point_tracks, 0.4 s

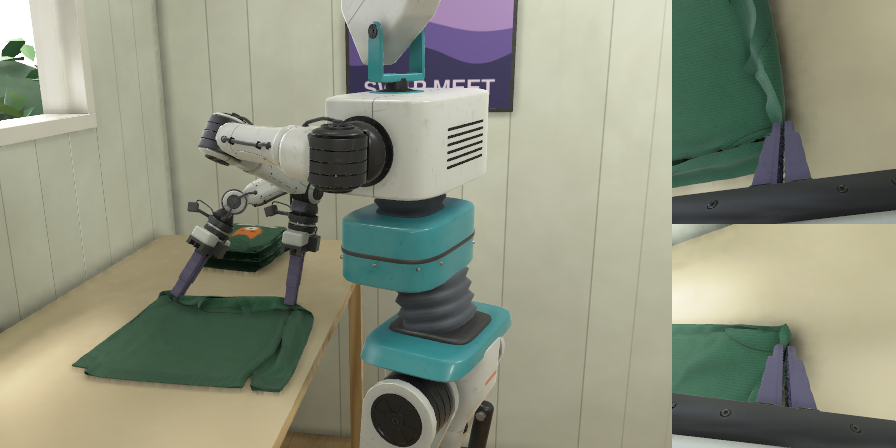R -385 165 1592, -53 85 -4, 22 18 96, 5. L -105 175 1520, -16 98 15, 23 -11 97, 4. Base. Camera 1379, -2 -97 -25
0: (203.7, 248.9, 1.596)
1: (175.1, 290.3, 1.580)
2: (179.6, 291.1, 1.603)
10: (297.5, 247.9, 1.503)
11: (291.4, 296.8, 1.532)
12: (288.4, 299.0, 1.509)
base: (0.000, 0.000, 0.000)

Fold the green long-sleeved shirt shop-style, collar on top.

0: (203.8, 247.3, 1.597)
1: (173.1, 288.2, 1.570)
2: (181.7, 289.8, 1.615)
10: (297.0, 246.9, 1.504)
11: (292.9, 294.7, 1.544)
12: (286.9, 299.1, 1.499)
